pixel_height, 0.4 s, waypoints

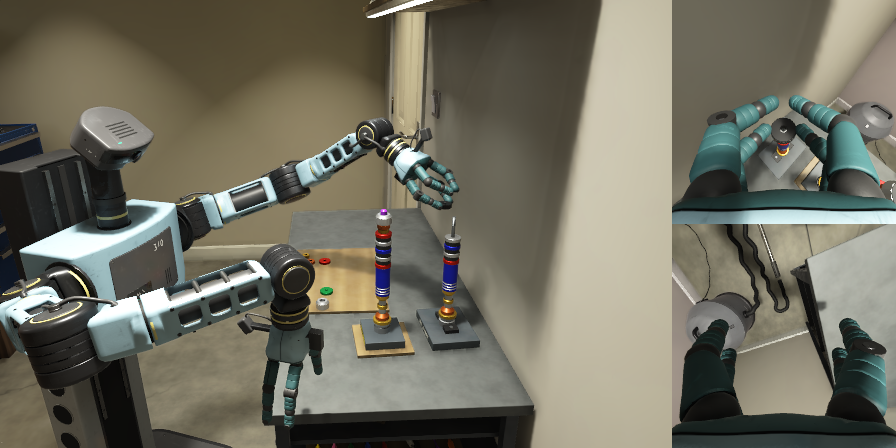R -81 550 658, 0 100 0, 31 0 95, 112, tips 19 -66 131, 19 66 131, -19 66 131, -19 -66 131. L 229 327 996, 65 51 -56, -65 -1 -76, 9, tips 19 12 130, 19 -13 129, -19 -22 131, -19 21 131. Base. Camera 658, -1 36 93, 100 2 0

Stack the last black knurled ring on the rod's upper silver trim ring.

R293389108500500500500 L467201327501497498499t500500500i500500500m500508498r500492498 B500500500
